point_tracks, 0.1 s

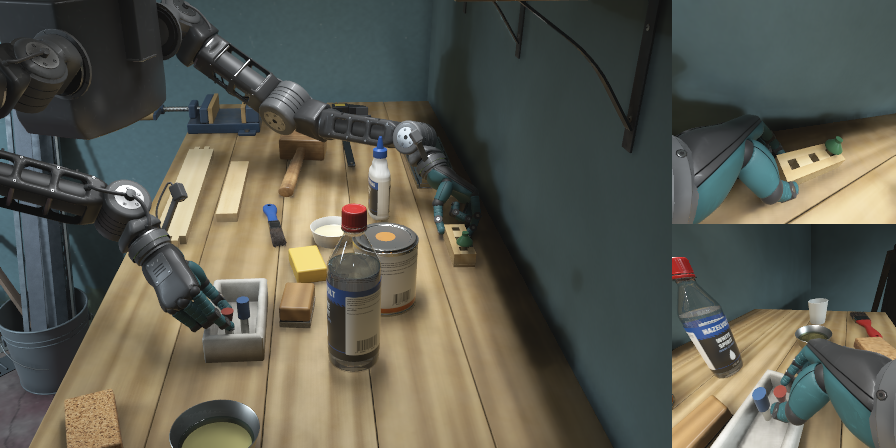R -165 137 1026, 63 62 46, 21 43 -88, 16, tips 15 25 124, 15 68 125, 7 44 71, -10 41 65. L 235 12 1350, -17 93 -32, -98 -14 11, 22, tips 15 -21 124, 16 -72 125, 6 -45 63, -10 -43 56. Camera 633, -1 -90 -44
0: (164.9, 267.1, 0.971)
1: (223.9, 308.2, 1.042)
2: (225.5, 321.5, 1.010)
3: (0.015, 0.025, 0.124)
4: (0.015, 0.068, 0.125)
5: (0.007, 0.044, 0.071)
6: (-0.010, 0.041, 0.065)
10: (460.8, 173.6, 1.389)
11: (443.6, 227.3, 1.353)
12: (465.0, 230.4, 1.348)
13: (0.015, -0.021, 0.124)
14: (0.016, -0.072, 0.125)
15: (0.006, -0.045, 0.063)
16: (-0.010, -0.043, 0.056)

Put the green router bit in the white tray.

0: (164.9, 267.1, 0.971)
1: (223.9, 308.2, 1.042)
2: (225.5, 321.6, 1.010)
3: (0.015, 0.024, 0.124)
4: (0.015, 0.069, 0.125)
5: (0.007, 0.044, 0.073)
6: (-0.010, 0.040, 0.066)
10: (460.9, 173.5, 1.389)
11: (447.4, 227.8, 1.352)
12: (461.2, 229.8, 1.349)
13: (0.017, -0.037, 0.121)
14: (0.017, -0.055, 0.121)
